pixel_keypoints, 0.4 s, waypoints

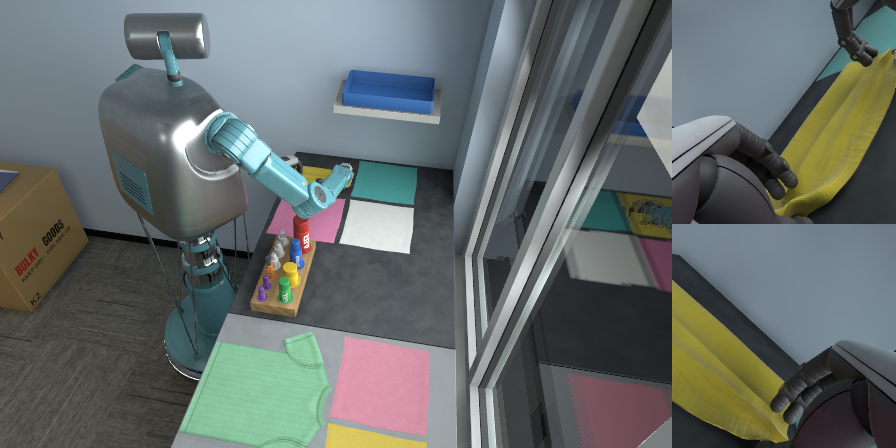R 33 -166 1907, 5 50 87, 21 -85 48, 28, tips 15 26 124, 21 69 125, 4 69 125. L -167 -195 1932, 17 54 82, -60 72 -34, 28, tips 15 -26 125, 21 -68 125, 4 -69 125. Base. Camera 1193, 2 -73 -68

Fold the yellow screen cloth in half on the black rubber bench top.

R506404495506442492508424496t501499500i500499500m500500501 L451394494453431492462417496t500505500i500500500m500500500
